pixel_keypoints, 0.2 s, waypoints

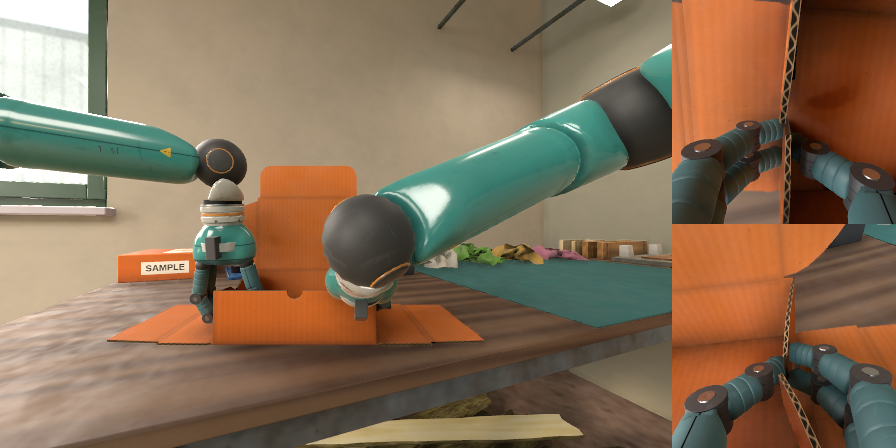R 37 127 383, 5 49 87, 100 2 -7, 0, tips 0 -5 145, 12 10 145, -12 10 146. L -167 146 352, 1 100 10, 100 -1 0, 0, tips 0 8 143, 12 -6 145, -12 -6 144. Base. Head 0 0. Camera 162, 0 -100 1

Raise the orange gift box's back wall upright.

R524598522516620518528621518t500513494i500489497m500491496 L389541503398654497386653497t500489496i500510496m500508498 B500500500
